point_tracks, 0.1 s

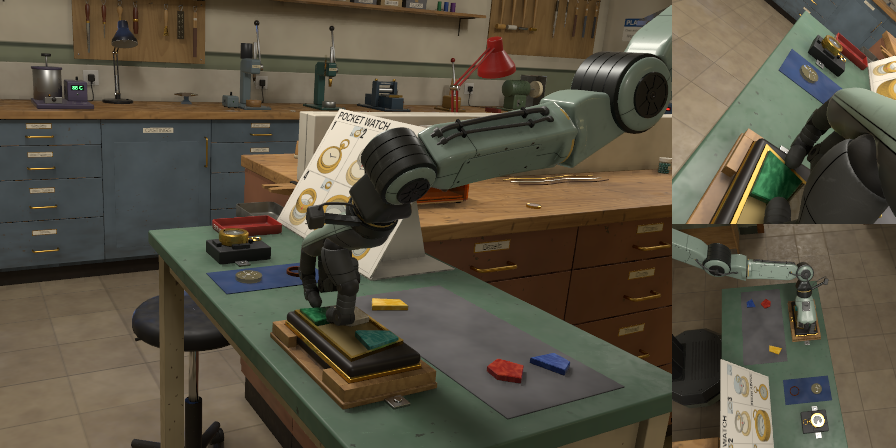R -14 126 924, -6 97 25, -44 -25 86, 20, tips 22 29 129, 23 82 131, 8 54 76, -13 51 67. Base. Camera 404, 6 -97 -26
0: (329.6, 230.4, 0.894)
1: (331.0, 320.0, 0.907)
2: (318.3, 309.2, 0.942)
3: (0.022, 0.029, 0.129)
4: (0.023, 0.082, 0.131)
5: (0.008, 0.054, 0.076)
6: (-0.013, 0.051, 0.067)
base: (0.000, 0.000, 0.000)

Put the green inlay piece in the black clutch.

0: (329.5, 230.5, 0.894)
1: (331.4, 320.6, 0.906)
2: (317.7, 308.9, 0.943)
3: (0.022, 0.027, 0.129)
4: (0.022, 0.086, 0.131)
5: (0.008, 0.053, 0.079)
6: (-0.013, 0.050, 0.071)
